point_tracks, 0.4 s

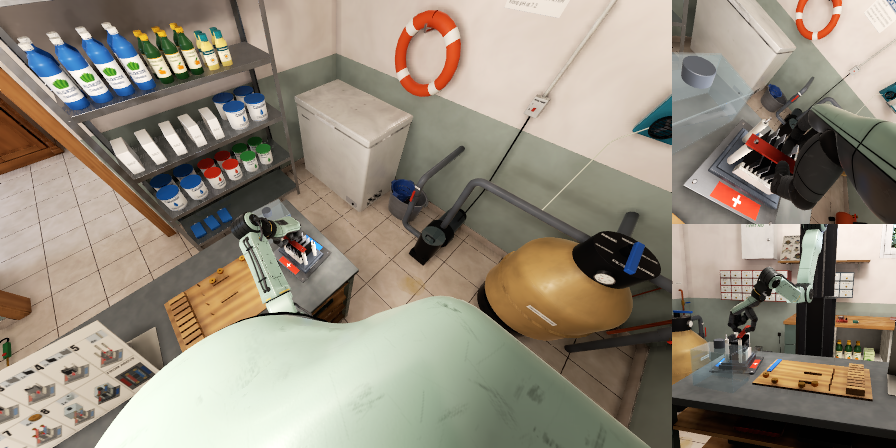R -185 67 917, 8 63 77, 66 -61 43, 6, tips 22 37 129, 24 70 131, 8 54 76, -13 52 68. Base. Camera 940, 0 -58 -82
0: (282.1, 220.7, 0.824)
1: (287.4, 241.5, 0.911)
2: (292.1, 237.4, 0.922)
3: (0.022, 0.037, 0.129)
4: (0.024, 0.070, 0.131)
5: (0.008, 0.054, 0.076)
6: (-0.013, 0.052, 0.068)
base: (0.000, 0.000, 0.000)

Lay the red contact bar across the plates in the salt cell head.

0: (282.3, 221.2, 0.828)
1: (288.1, 241.4, 0.916)
2: (291.7, 238.3, 0.925)
3: (0.023, 0.045, 0.126)
4: (0.026, 0.062, 0.126)
5: (0.008, 0.054, 0.077)
6: (-0.013, 0.052, 0.067)
